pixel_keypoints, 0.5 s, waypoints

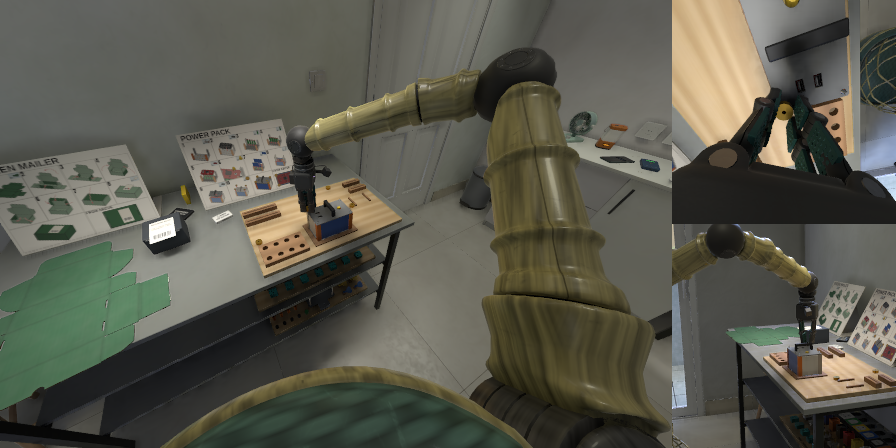R -100 -67 802, 0 74 67, -9 67 -74, 19. Camera 617, 0 -74 -67

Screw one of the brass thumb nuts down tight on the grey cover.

R468426498471464505470477492
